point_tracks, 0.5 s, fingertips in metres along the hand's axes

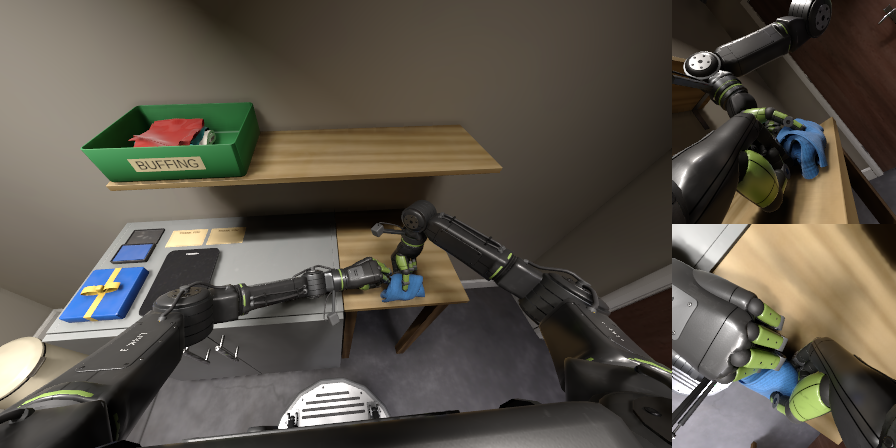R 194 178 648, 8 100 -1, -10 2 100, 7, tips 16 32 124, 16 63 125, 7 45 63, -10 43 56, -22 42 51. L 153 173 670, 72 32 61, -66 59 47, 0, tips 21 -44 80, 17 -48 124, 6 -43 74, -10 -40 66, -22 -38 60. Base. Camera 1440, 0 -67 -75
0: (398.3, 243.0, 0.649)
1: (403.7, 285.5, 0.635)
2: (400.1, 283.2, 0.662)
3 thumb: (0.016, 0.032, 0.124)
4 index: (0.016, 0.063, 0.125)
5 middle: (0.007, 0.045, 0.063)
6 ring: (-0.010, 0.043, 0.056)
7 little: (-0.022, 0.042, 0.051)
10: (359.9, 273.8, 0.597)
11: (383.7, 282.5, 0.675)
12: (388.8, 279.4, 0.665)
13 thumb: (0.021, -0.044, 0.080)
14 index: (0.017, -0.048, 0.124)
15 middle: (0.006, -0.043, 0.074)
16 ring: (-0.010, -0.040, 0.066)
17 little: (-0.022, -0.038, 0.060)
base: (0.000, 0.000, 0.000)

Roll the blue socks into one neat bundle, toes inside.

0: (398.3, 242.9, 0.649)
1: (403.3, 285.2, 0.638)
2: (400.5, 283.4, 0.658)
3 thumb: (0.016, 0.041, 0.121)
4 index: (0.017, 0.054, 0.122)
6 ring: (-0.010, 0.043, 0.055)
7 little: (-0.021, 0.042, 0.051)
10: (360.2, 274.5, 0.600)
11: (383.9, 283.2, 0.678)
12: (389.0, 280.1, 0.668)
13 thumb: (0.021, -0.045, 0.081)
14 index: (0.017, -0.048, 0.125)
15 middle: (0.006, -0.044, 0.074)
